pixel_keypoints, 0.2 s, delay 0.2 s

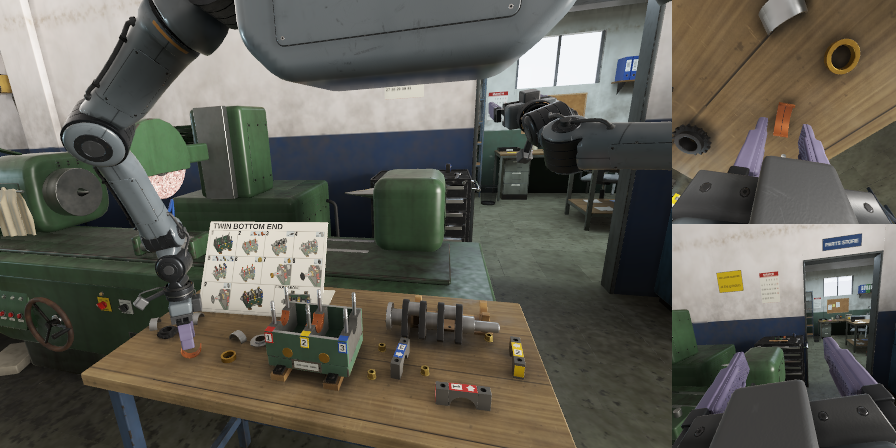R 430 -286 843, 14 -48 87, 97 -11 -22, 94. L -384 298 913, 4 96 28, 34 25 -91, 40. Base. Camera 1370, -5 -96 -28

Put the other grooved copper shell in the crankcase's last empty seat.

R694337500 L347624511354696507355674514 B500500500
